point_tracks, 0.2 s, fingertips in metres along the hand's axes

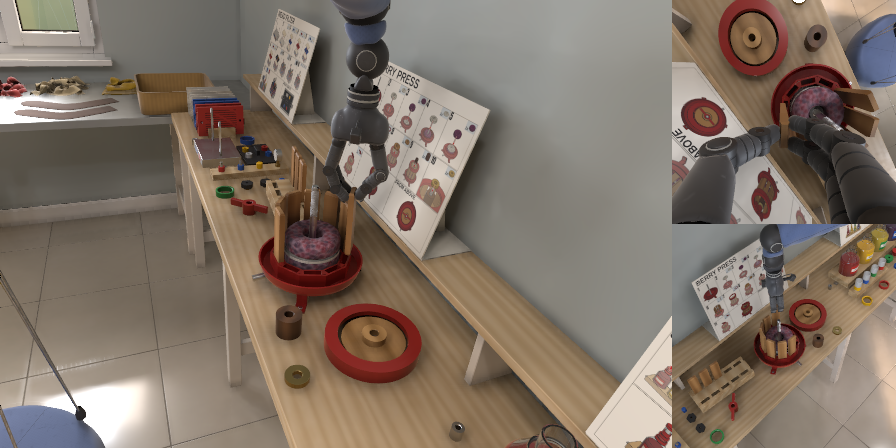R 35 -69 981, -8 87 50, -97 -18 15, 7, tips 0 -15 176, 15 14 178, -15 14 177. Base. Camera 1452, 8 -86 -50
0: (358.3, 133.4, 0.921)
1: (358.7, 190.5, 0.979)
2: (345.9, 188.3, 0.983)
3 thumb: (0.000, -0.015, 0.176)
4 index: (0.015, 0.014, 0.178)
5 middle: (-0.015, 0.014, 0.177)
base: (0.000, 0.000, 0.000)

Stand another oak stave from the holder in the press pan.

0: (356.3, 137.0, 0.925)
1: (355.1, 193.4, 0.983)
2: (345.6, 191.7, 0.987)
3 thumb: (0.000, -0.002, 0.170)
4 index: (0.015, 0.004, 0.174)
5 middle: (-0.015, 0.005, 0.174)
